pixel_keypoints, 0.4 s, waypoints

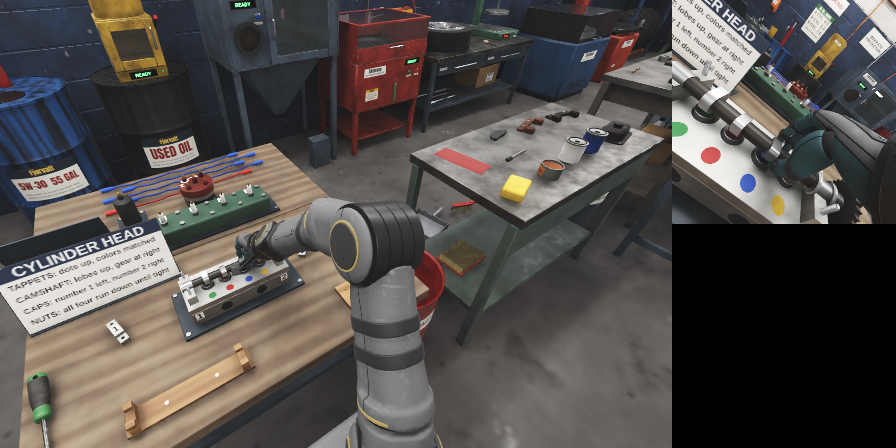R -224 92 816, -22 67 71, -52 -69 50, 17, tips 12 24 104, 20 56 106, 5 52 105. Base. Camera 696, 0 -76 -65

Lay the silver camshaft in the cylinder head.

R411506500414564496406542504t500491500i500508500m500509501 B500500500
